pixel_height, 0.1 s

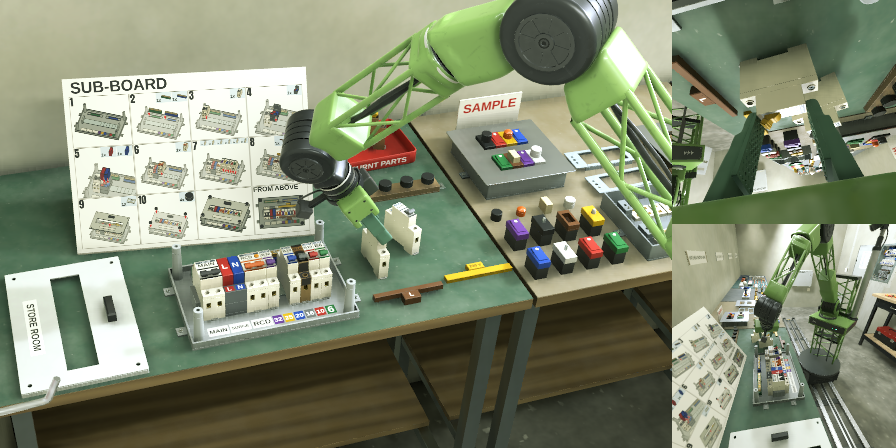R 132 1090 1394, 52 83 21, -37 0 93, 45. Base. Camera 1165, 3 61 79, 100 -5 0

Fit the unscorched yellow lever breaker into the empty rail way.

R379219097500500500491 B500500500
